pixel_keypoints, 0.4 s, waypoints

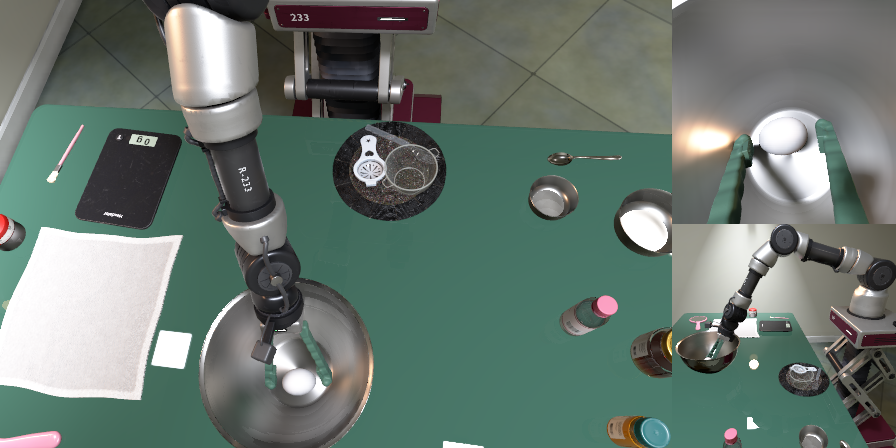R -62 252 769, 11 79 60, -99 8 7, 75. Camera 1576, -9 -39 -92

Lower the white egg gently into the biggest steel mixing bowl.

R446645473488718475431722475
